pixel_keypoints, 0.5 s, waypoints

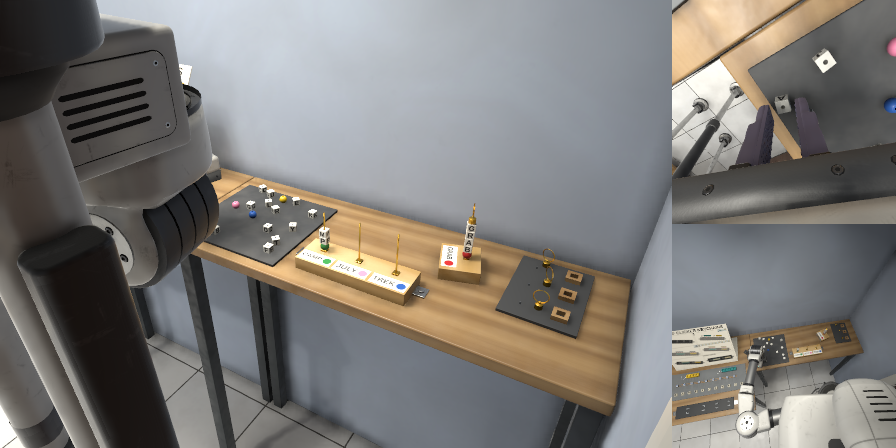R -272 -11 955, 1 85 52, 73 -36 58, 23. Base. Camera 1323, -1 -85 -52

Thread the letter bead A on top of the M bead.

R351417510351507509370495509
